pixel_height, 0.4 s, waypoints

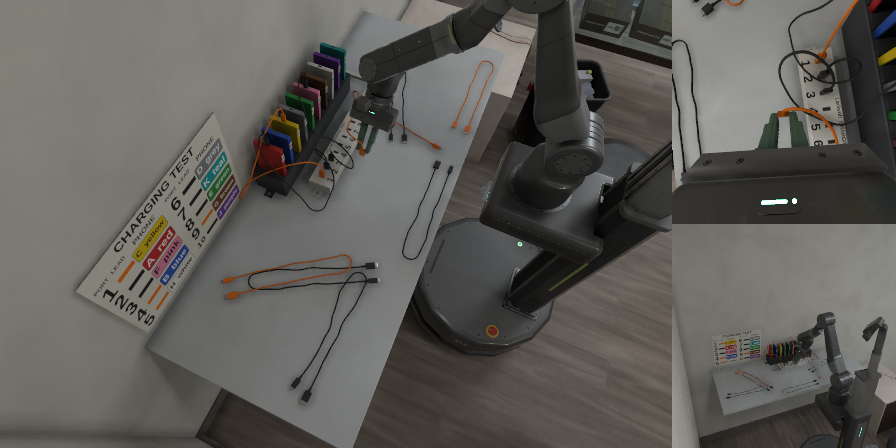R 77 902 694, -22 89 -40, -88 0 48, 15. Base. Camera 991, 0 89 46, 100 0 0

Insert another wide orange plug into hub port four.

R350145073495493503485 B500500500
